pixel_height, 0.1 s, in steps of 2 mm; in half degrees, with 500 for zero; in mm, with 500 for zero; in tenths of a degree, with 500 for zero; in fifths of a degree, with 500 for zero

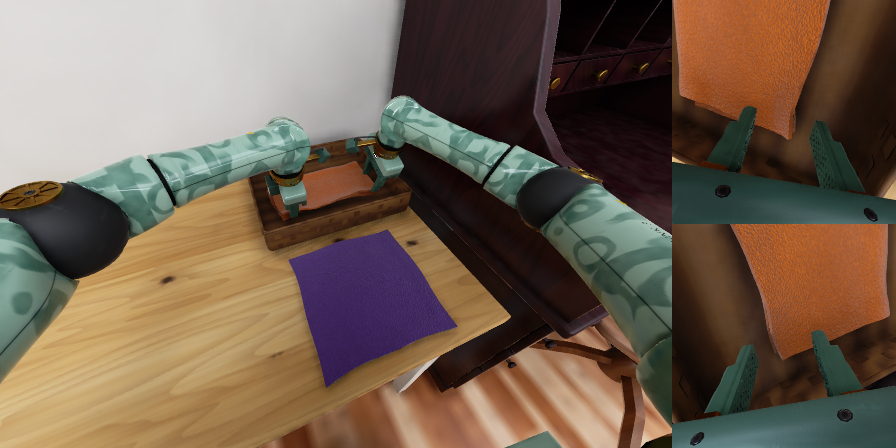R 98 391 553, -15 93 34, -35 -37 86, 50. L -114 395 457, -13 93 34, 36 36 -86, 50. Base. Head -14 46. Camera 1238, 0 72 70, 100 0 0

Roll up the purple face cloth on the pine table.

R372171436497499499500 L289195434497500499500 B500500500 E501500
